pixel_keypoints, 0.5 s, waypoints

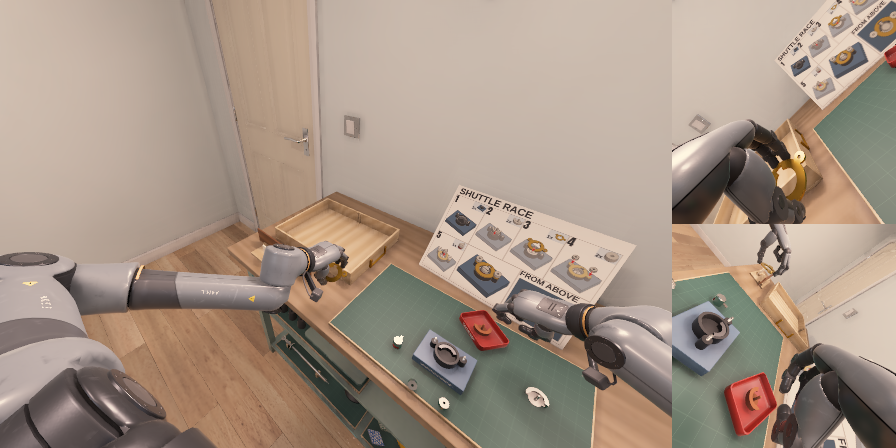R 407 229 582, 13 60 79, -63 -57 53, 4, tips 17 32 108, 25 61 109, 6 44 75, -13 40 66. L -10 132 706, 12 58 81, -65 66 -38, 51, tips 17 -12 124, 27 -80 125, 6 -80 125, -14 -43 57. Camera 1440, 0 -82 -57

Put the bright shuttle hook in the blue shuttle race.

R733661396704690413695687400t500500500i500500500m500500500r500500500 L489537500489581504502558496t500488499i500504500m500506499r500499500
